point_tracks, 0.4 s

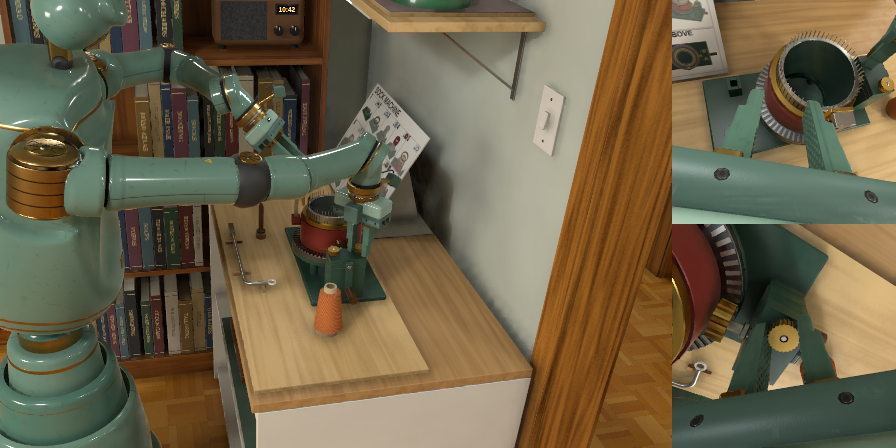R 48 49 1492, -6 88 48, 82 31 -48, 23. L -87 -142 1596, 71 67 21, -17 46 -87, 35. Base. Camera 882, 6 -88 -48
0: (362.5, 194.9, 1.434)
1: (349.5, 243.1, 1.502)
2: (367.0, 250.0, 1.481)
10: (256.3, 121.7, 1.570)
11: (293.1, 164.2, 1.573)
12: (298.6, 154.7, 1.620)
base: (0.000, 0.000, 0.000)

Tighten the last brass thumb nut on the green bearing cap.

0: (362.1, 195.3, 1.434)
1: (354.1, 245.0, 1.497)
2: (361.5, 248.7, 1.486)
10: (256.2, 121.6, 1.570)
11: (293.0, 164.1, 1.572)
12: (298.5, 154.6, 1.619)
